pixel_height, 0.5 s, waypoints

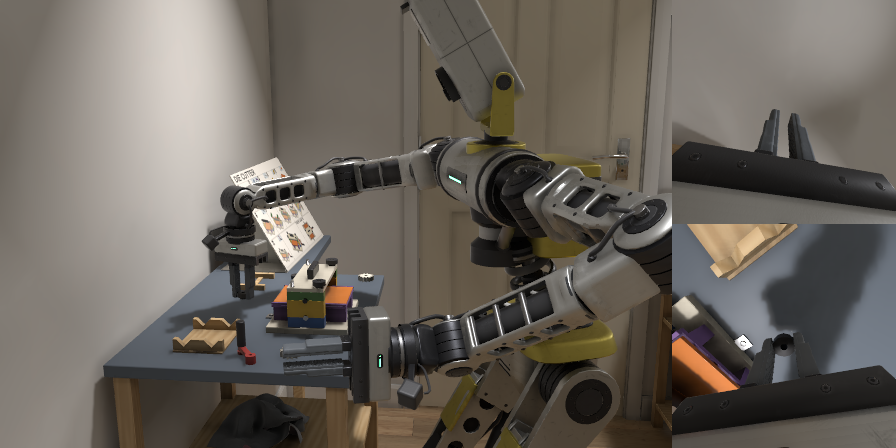R -218 461 1428, 0 100 0, -89 0 46, 25. L -62 342 784, -99 0 -12, 0 -100 0, 13. Base. Camera 511, -1 21 98, 100 2 0

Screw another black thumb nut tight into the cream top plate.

R251258134500432500475 L292358169 B500500500
